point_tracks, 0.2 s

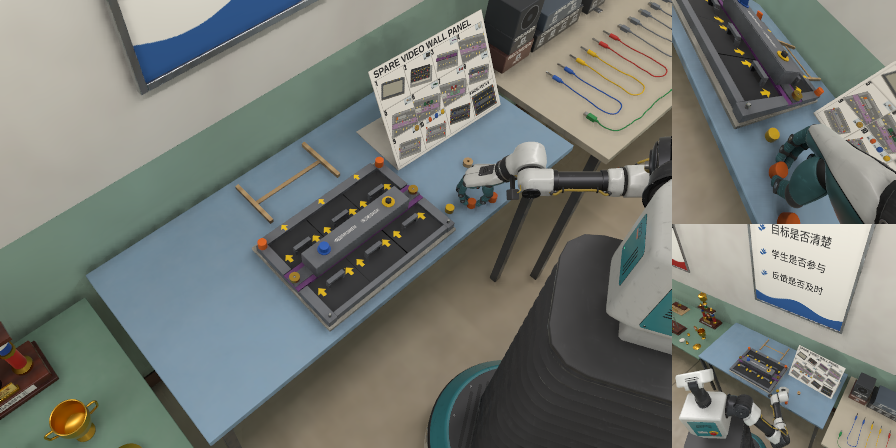R 371 -63 1673, 0 57 82, -95 -27 19, 17, tips 16 30 123, 23 62 124, 6 62 125, -10 41 64, -21 39 58. Base. Camera 1367, -1 -57 -82
0: (479.7, 171.7, 1.574)
1: (477.9, 201.6, 1.670)
2: (464.7, 198.2, 1.676)
3: (0.016, 0.030, 0.123)
4: (0.023, 0.062, 0.124)
5: (0.006, 0.062, 0.125)
6: (-0.010, 0.041, 0.064)
7: (-0.021, 0.039, 0.058)
base: (0.000, 0.000, 0.000)

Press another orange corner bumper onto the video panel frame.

0: (480.9, 168.6, 1.564)
1: (476.3, 198.2, 1.660)
2: (468.5, 196.1, 1.664)
3: (0.016, 0.043, 0.120)
4: (0.022, 0.057, 0.123)
5: (0.005, 0.052, 0.121)
6: (-0.010, 0.041, 0.061)
7: (-0.021, 0.040, 0.056)
